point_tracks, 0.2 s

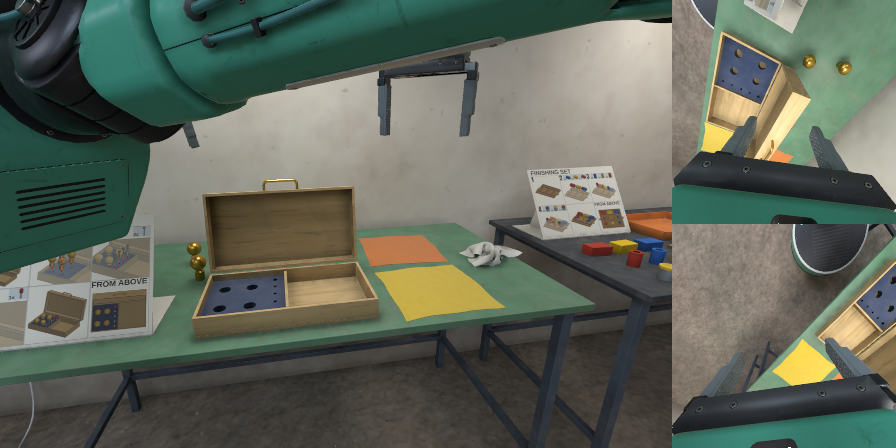R 131 -145 507, 2 95 30, -87 -14 48, 110. L -387 -221 909, 19 91 37, -44 -26 86, 73. Base. Camera 494, -2 -95 -30
0: (427.1, 37.6, 0.470)
1: (467.2, 126.6, 0.475)
2: (381.6, 126.7, 0.538)
10: (175.9, 94.9, 0.865)
11: (191.0, 140.7, 0.949)
12: (193.4, 142.3, 0.869)
base: (0.000, 0.000, 0.000)

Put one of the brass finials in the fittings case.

0: (426.5, 37.5, 0.470)
1: (466.9, 126.4, 0.475)
2: (381.2, 126.6, 0.538)
10: (162.3, 105.5, 0.887)
11: (180.8, 148.8, 0.972)
12: (179.0, 151.6, 0.889)
